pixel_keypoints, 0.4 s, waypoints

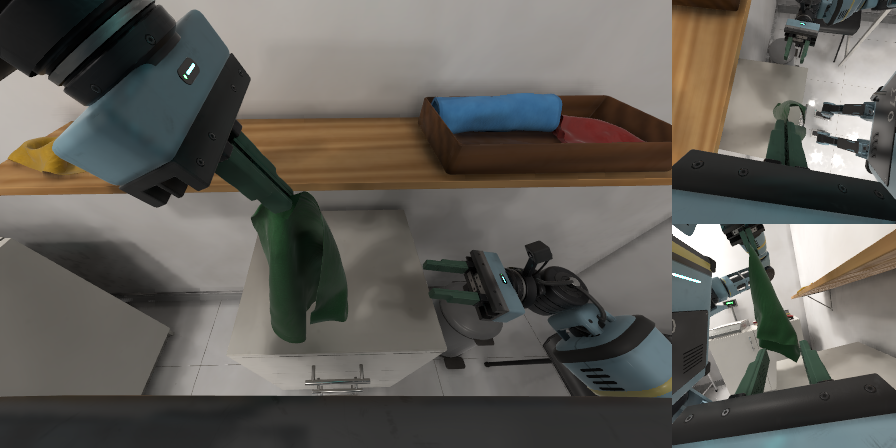R 170 95 391, -99 -11 -3, 6 -75 66, 43. L -56 -27 213, 43 48 77, 0 85 -52, 2. Base. Head 0 49. Camera 1323, 0 -66 -75

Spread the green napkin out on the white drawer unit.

R655585505604590442594544438 L302166429446425453449394467 B500500500 E500499
